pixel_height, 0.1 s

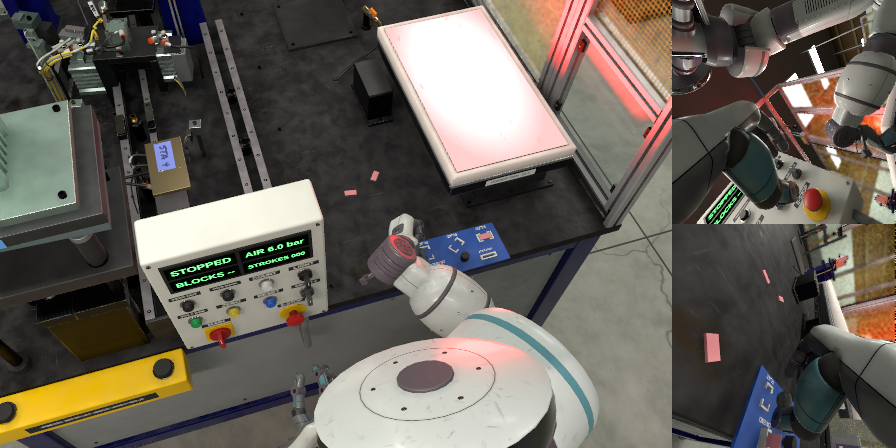R 203 1363 819, 59 79 15, -16 -7 98, 13, tips 24 35 134, 26 82 135, 9 54 92. L -66 1232 426, -9 -14 99, -65 76 5, 50, tips 21 -23 153, 30 -93 154, 6 -93 154. Base. Camera 1413, -1 84 54, 100 1 0

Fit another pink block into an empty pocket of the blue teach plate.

R404227051495504519501t500500500i500500500m500500500 L310377181500500500501t500500500i500500500m500500500 B500500500
